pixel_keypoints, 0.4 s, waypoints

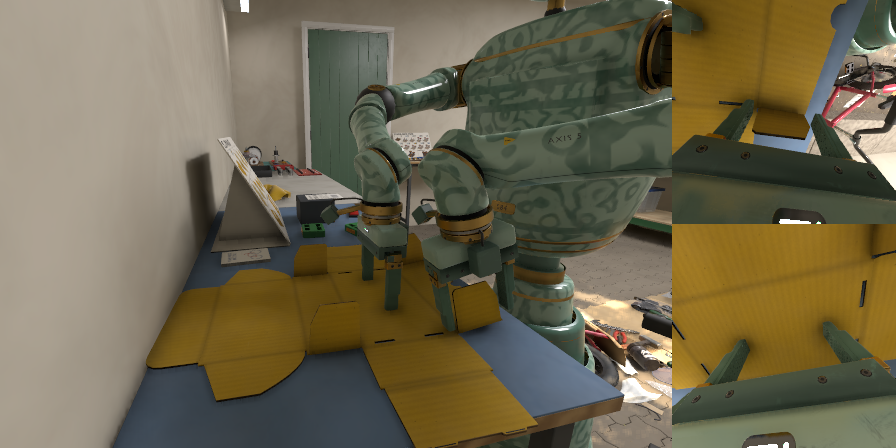R 75 111 582, 1 96 27, -24 -26 94, 103. L 201 122 470, 25 92 31, 95 -30 12, 81. Base. Camera 278, -1 -96 -27

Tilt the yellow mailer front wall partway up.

R543502504555625505530578504 L627514501663615497612642502 B500500500
